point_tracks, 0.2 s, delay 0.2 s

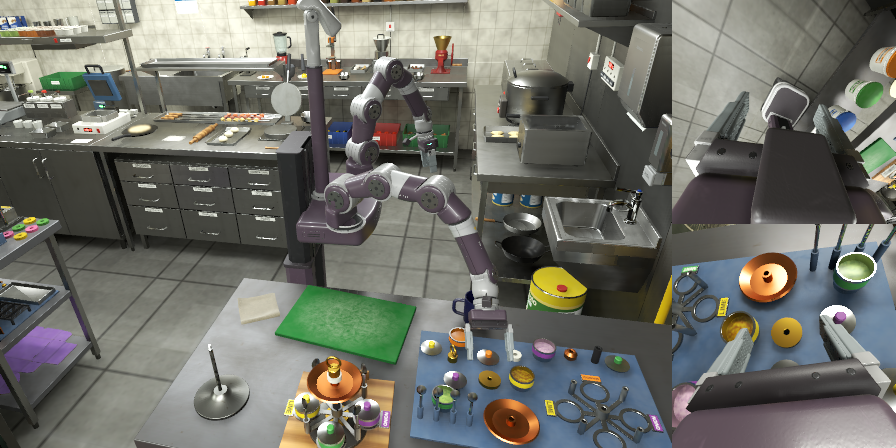R 416 356 1280, -3 94 -34, -100 0 10, 94. L 399 -244 2019, 21 91 36, 13 34 -93, 94. Base. Camera 1041, -5 -87 -50
0: (485.8, 310.5, 1.320)
1: (510.9, 355.7, 1.274)
2: (467.6, 354.6, 1.285)
10: (424.7, 138.1, 1.976)
11: (433.0, 168.7, 1.966)
12: (424.6, 162.6, 2.072)
base: (0.000, 0.000, 0.000)

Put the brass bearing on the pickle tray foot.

0: (486.5, 323.2, 1.317)
1: (506.1, 368.8, 1.272)
2: (473.7, 367.8, 1.280)
